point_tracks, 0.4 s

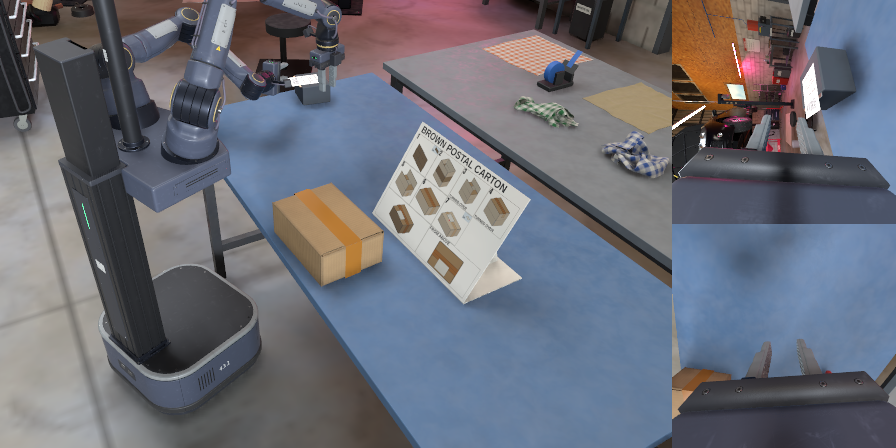R -27 -435 1939, -1 79 61, 66 -45 59, 36. L -186 -545 2217, 38 -43 82, -7 87 49, 37. Base. Camera 1083, 1 -79 -61
0: (326.3, 46.9, 1.866)
1: (320.4, 86.8, 1.923)
2: (332.4, 81.1, 1.956)
10: (267.1, 78.4, 2.119)
11: (282.7, 78.4, 2.231)
12: (283.2, 62.6, 2.203)
base: (0.000, 0.000, 0.000)

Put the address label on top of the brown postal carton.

0: (326.2, 46.8, 1.866)
1: (320.3, 86.7, 1.922)
2: (332.4, 81.0, 1.956)
10: (270.8, 87.1, 2.152)
11: (285.7, 85.4, 2.263)
12: (285.9, 70.0, 2.234)
